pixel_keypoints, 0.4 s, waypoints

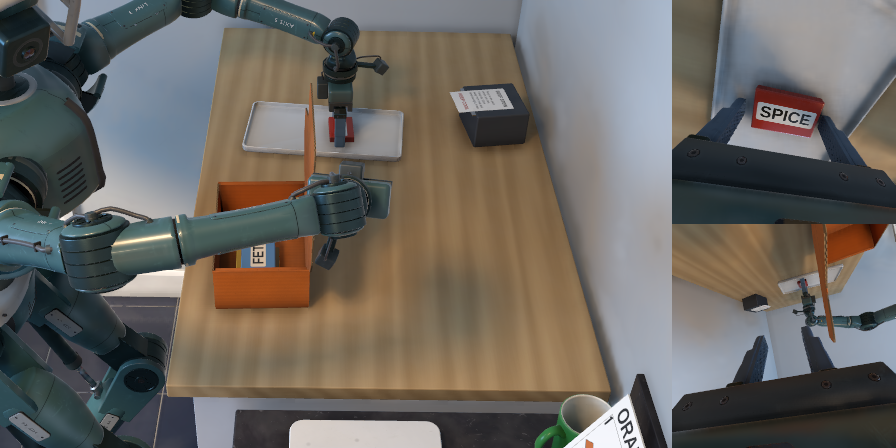R 31 -56 1473, 13 -18 98, -99 -11 11, 44. L 5 -199 2081, -2 77 64, 4 64 -77, 93. Base. Camera 1187, 3 -77 -64

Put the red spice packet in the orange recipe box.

R511460500543446500499438500 L503278499503373503500335495 B500500500
